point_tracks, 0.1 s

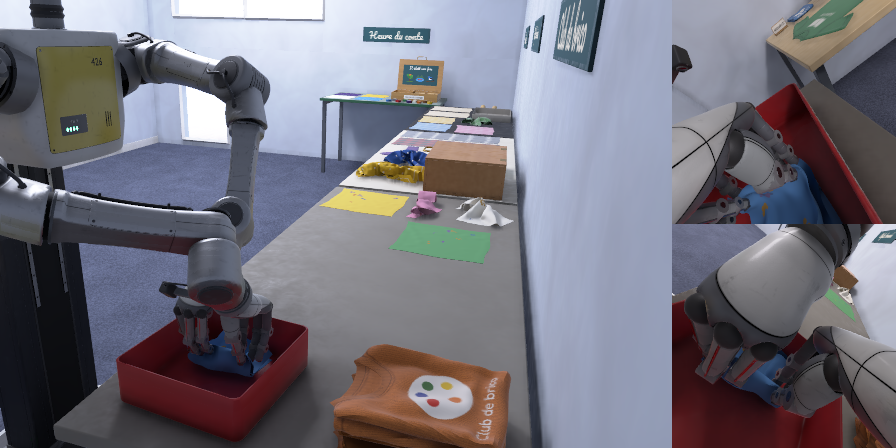R -161 227 951, -3 94 35, 32 -32 89, 0, tips 17 39 135, 25 55 136, 5 53 136, -11 51 132. L -250 217 969, -4 95 32, 32 -29 90, 0, tips 16 -38 135, 26 -53 135, 6 -54 136, -11 -51 132. Base. Camera 586, 3 -94 -33
0: (241.3, 290.8, 0.910)
1: (240.9, 354.8, 0.942)
2: (246.2, 348.8, 0.960)
3: (0.017, 0.039, 0.135)
4: (0.025, 0.055, 0.136)
5: (0.005, 0.053, 0.136)
6: (-0.011, 0.051, 0.132)
10: (192.8, 282.9, 0.931)
11: (198.9, 341.2, 0.978)
12: (192.8, 346.7, 0.960)
13: (0.016, -0.038, 0.135)
14: (0.026, -0.053, 0.135)
15: (0.006, -0.054, 0.136)
16: (-0.011, -0.051, 0.132)
base: (0.000, 0.000, 0.000)

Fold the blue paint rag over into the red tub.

0: (238.5, 297.8, 0.903)
1: (238.1, 362.1, 0.935)
2: (243.5, 355.9, 0.953)
3: (0.021, 0.072, 0.119)
4: (0.020, 0.035, 0.127)
5: (0.006, 0.041, 0.130)
10: (189.4, 289.4, 0.925)
11: (195.8, 347.9, 0.971)
12: (189.6, 353.5, 0.953)
13: (0.021, -0.073, 0.119)
14: (0.020, -0.035, 0.126)
15: (0.005, -0.043, 0.130)
